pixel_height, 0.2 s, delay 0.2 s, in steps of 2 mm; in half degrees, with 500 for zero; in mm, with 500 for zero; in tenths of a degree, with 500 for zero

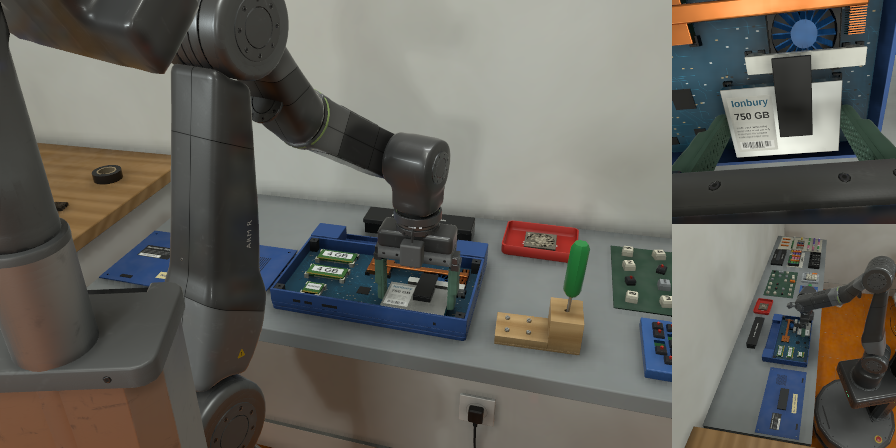R 95 576 827, -1 100 0, 94 1 -33, 99. Base. Camera 1438, -3 47 88, 100 5 0

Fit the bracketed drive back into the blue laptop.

R416298428500500500490 B500500500
